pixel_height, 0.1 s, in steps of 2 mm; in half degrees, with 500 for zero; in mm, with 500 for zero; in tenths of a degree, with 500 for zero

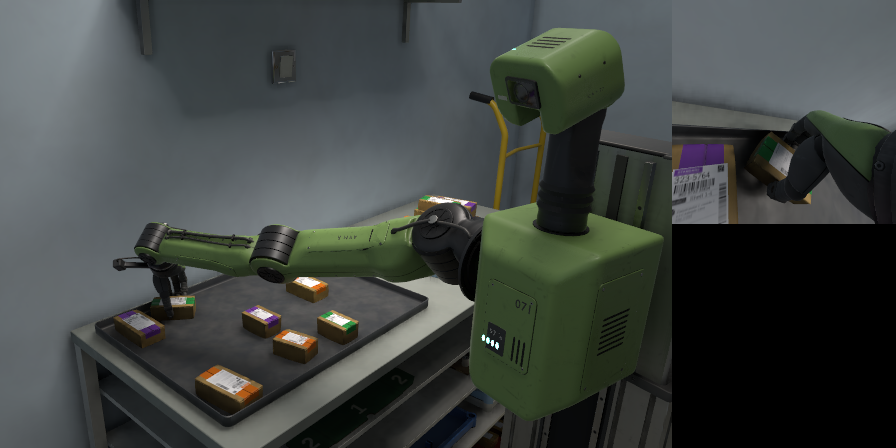R -371 649 1225, 11 99 2, -15 0 99, 51, tips 16 12 124, 21 78 125, 4 78 125, -13 78 122. Base. Camera 1438, 1 34 94, 100 -2 0

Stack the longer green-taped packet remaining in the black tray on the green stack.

R170300400500500499484t500517498i500490499m500494499r500497499 B500500500
